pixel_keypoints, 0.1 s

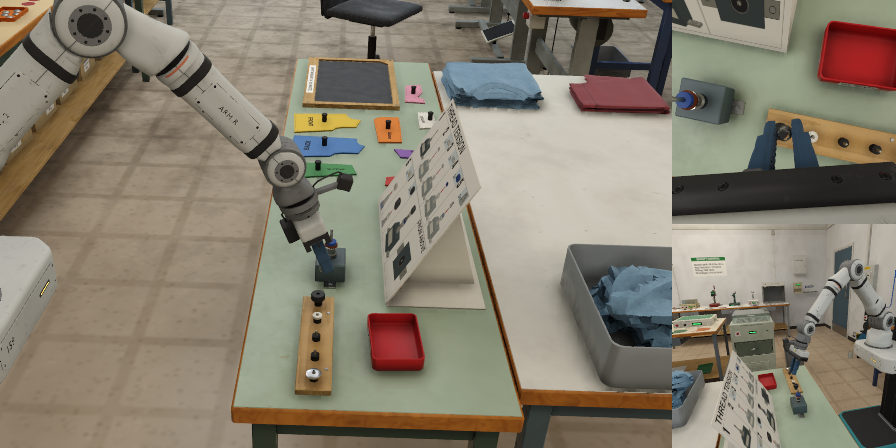R -20 70 1397, 31 77 56, 27 49 -83, 16. Base. Camera 877, 3 -86 -50

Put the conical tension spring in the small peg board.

R461517476483588474486602476 B500500500
